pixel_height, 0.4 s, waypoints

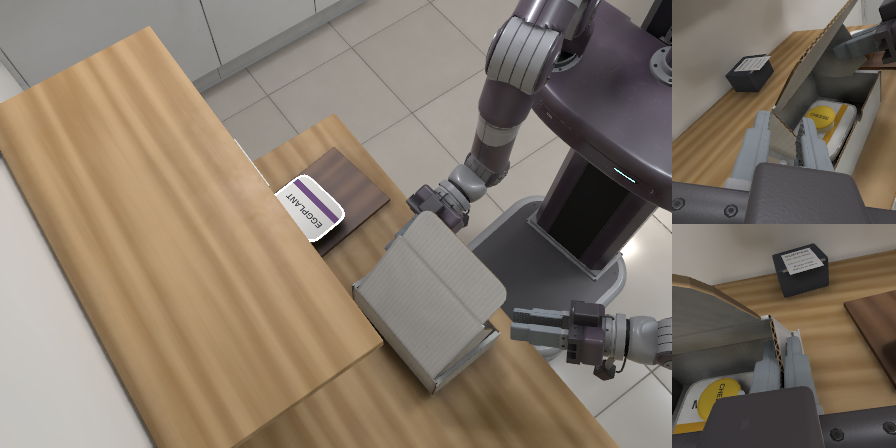R 53 1054 458, -74 28 -60, -62 3 78, 7. L 240 990 298, -94 24 22, 32 51 80, 26. Base. Camera 1194, -5 90 44, 100 5 0

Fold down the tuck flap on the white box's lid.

R394250139500500500499 L520323235482552509500 B500500500
